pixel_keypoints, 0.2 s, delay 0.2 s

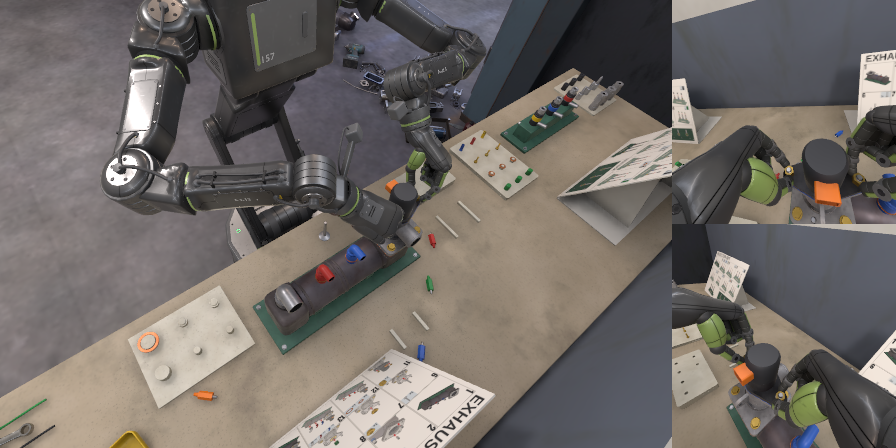R 93 -12 731, 13 14 98, 90 39 -17, 2, tips 16 34 124, 16 59 124, 7 44 64, -10 41 59, -22 41 53. L 172 -64 769, -24 80 55, -90 -40 18, 2, tips 13 -36 123, 16 -60 125, 6 -45 65, -10 -42 58, -22 -41 52. Base. Camera 821, 6 -53 -85

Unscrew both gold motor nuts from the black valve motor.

R545475500539486501552494500t500497500i500505500m500500501r500499500l500499500 L600376501573451501586458500t501502500i500498500m500500501r500500501l501501501 B500500500
